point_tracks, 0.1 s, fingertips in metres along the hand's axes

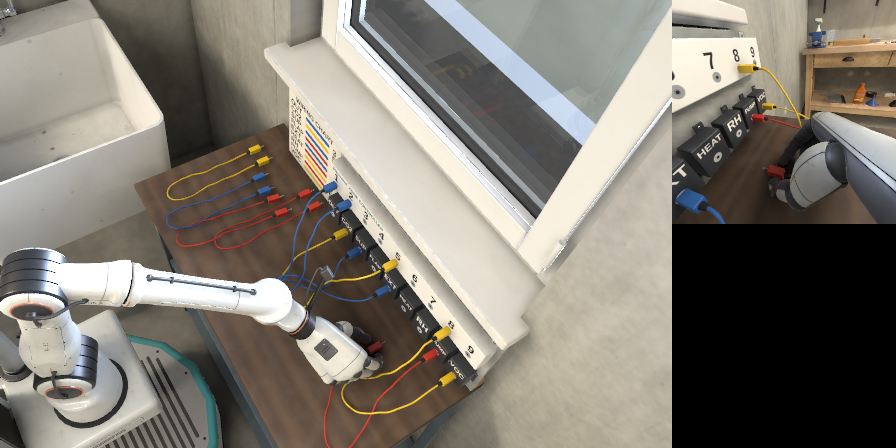R 77 279 1298, 47 17 87, 54 72 -44, 14, tips 23 41 177, 22 91 178, 9 62 106, -14 57 94, -31 55 85. Base. Camera 1248, 7 -55 -83
0: (345.3, 348.6, 1.194)
1: (365.3, 341.7, 1.306)
2: (373.9, 354.0, 1.291)
3 thumb: (0.023, 0.041, 0.177)
4 index: (0.022, 0.091, 0.178)
5 middle: (0.009, 0.062, 0.106)
6 ring: (-0.014, 0.057, 0.094)
7 little: (-0.031, 0.055, 0.085)
base: (0.000, 0.000, 0.000)

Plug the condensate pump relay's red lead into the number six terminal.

0: (345.3, 349.3, 1.199)
1: (366.9, 345.0, 1.307)
2: (371.9, 352.3, 1.299)
3 thumb: (0.023, 0.053, 0.174)
4 index: (0.024, 0.076, 0.175)
5 middle: (0.009, 0.061, 0.101)
6 ring: (-0.014, 0.057, 0.090)
7 little: (-0.030, 0.056, 0.081)
